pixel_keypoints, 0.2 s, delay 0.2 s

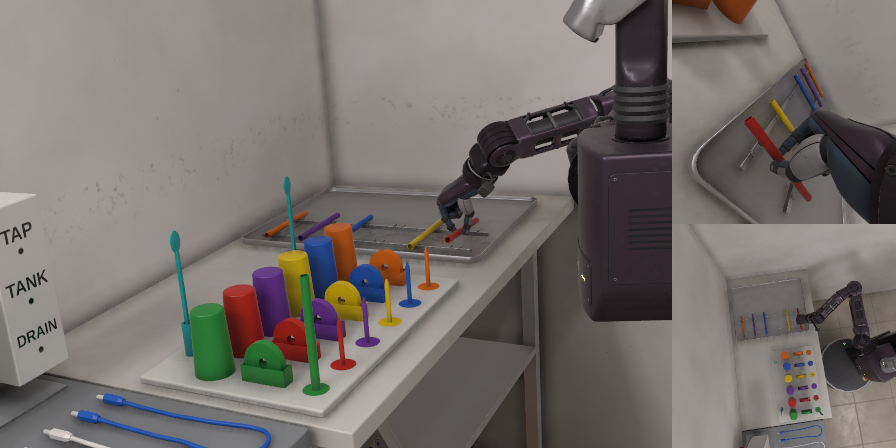R 232 10 1663, 22 84 50, -88 -5 47, 1, tips 12 29 105, 13 49 106, 5 37 57, -8 34 51, -18 34 46. Base. Camera 555, -9 -95 -29

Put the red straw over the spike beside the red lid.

R598389464610485449601485447t501510497i501491497m500500498r500501498l500501499 B500500500
